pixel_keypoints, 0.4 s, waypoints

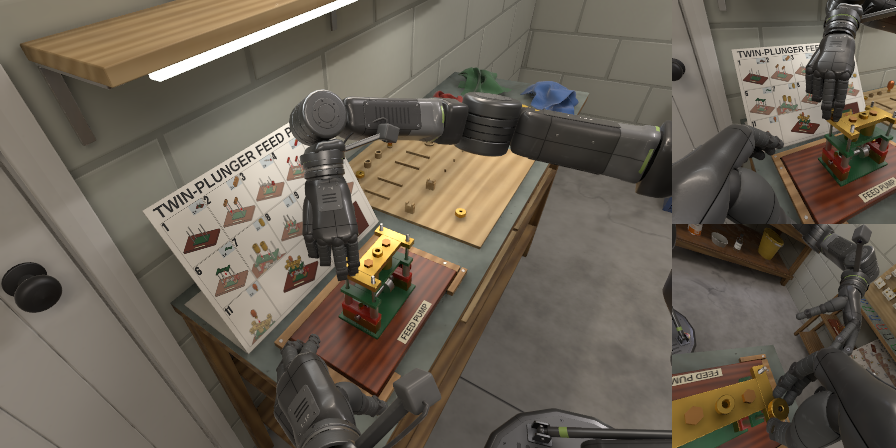R 14 60 611, 8 75 65, 10 65 -76, 20, tips 15 29 125, 23 64 125, 6 64 125, -10 40 66, -21 39 59. L 9 188 483, 36 22 91, 74 53 -42, 96, tips 15 12 123, 21 -106 124, 4 -106 125, -13 -107 122, -28 -104 102. Base. Camera 610, -8 -75 -65

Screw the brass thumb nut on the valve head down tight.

R502465500513548485504562515t501513497i500496498m500497498r500500495l501500496 L465746500543772500474677500 B500500500
